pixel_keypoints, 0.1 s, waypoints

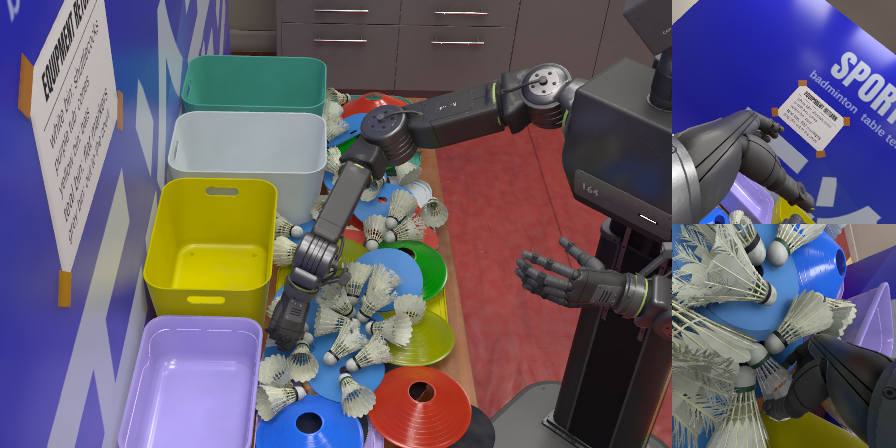R -102 210 1828, -36 36 86, -13 89 -43, 31, tips 13 8 104, 13 67 105, 5 37 62, -8 34 55, -18 33 49. L 300 38 1358, -67 -53 52, 70 -22 68, 81, tips 13 10 103, 18 -89 104, 3 -89 105, -11 -90 102, -24 -88 86. Camera 1367, 3 -78 -63

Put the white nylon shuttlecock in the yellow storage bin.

R474619479455633478451661481t500509499i500492499m500500495r500500497l501501497 L776610500726526500688551500
